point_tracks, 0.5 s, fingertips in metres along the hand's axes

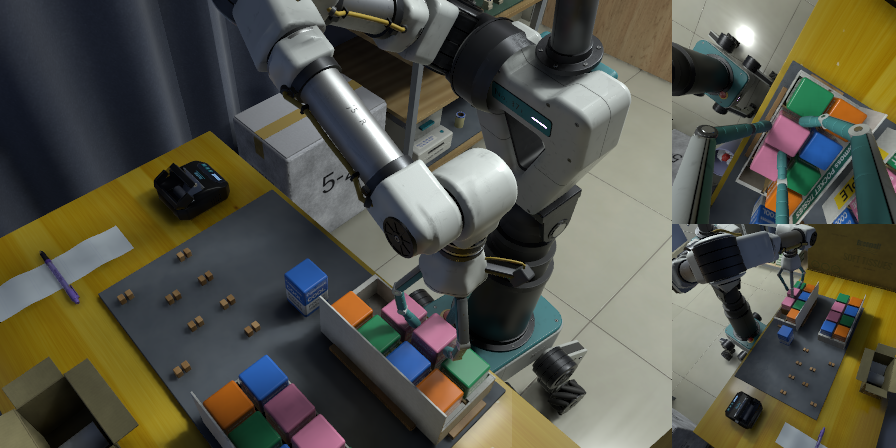R 150 154 827, 2 65 76, -74 52 -42, 49, tips 0 -27 198, 30 14 199, -30 14 200. Base. Camera 822, -1 -66 -75
0: (448.3, 282.0, 0.736)
1: (453.2, 314.8, 0.842)
2: (421.6, 343.3, 0.813)
3 thumb: (0.000, -0.027, 0.198)
4 index: (0.030, 0.014, 0.199)
5 middle: (-0.030, 0.014, 0.200)
base: (0.000, 0.000, 0.000)

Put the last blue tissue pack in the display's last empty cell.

0: (433.8, 262.3, 0.721)
1: (446.4, 297.1, 0.828)
2: (402.8, 326.8, 0.799)
3 thumb: (0.000, -0.036, 0.199)
4 index: (0.034, 0.018, 0.199)
5 middle: (-0.033, 0.018, 0.200)
